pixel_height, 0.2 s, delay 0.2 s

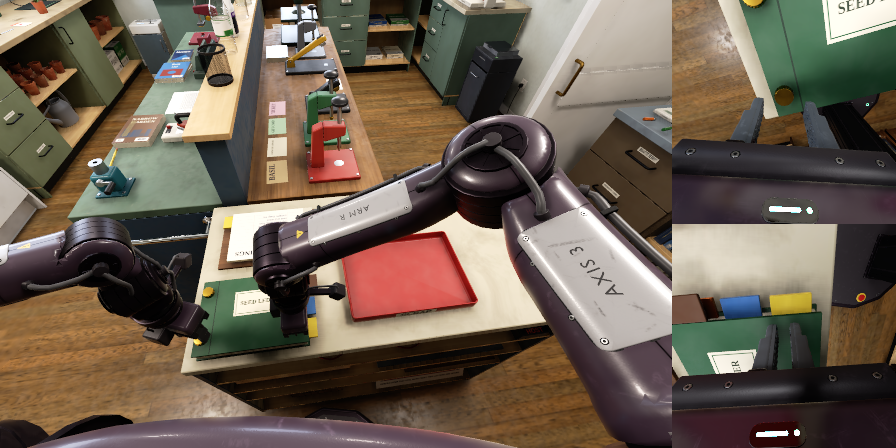R -81 614 222, 0 100 0, 13 0 -99, 13. L -293 578 184, 0 100 0, 98 0 -22, 44. Base. Head 4 50. Camera 660, 0 77 64, 100 0 0

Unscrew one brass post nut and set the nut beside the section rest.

R298321044500500500500 L194334070500590500497 B500500500
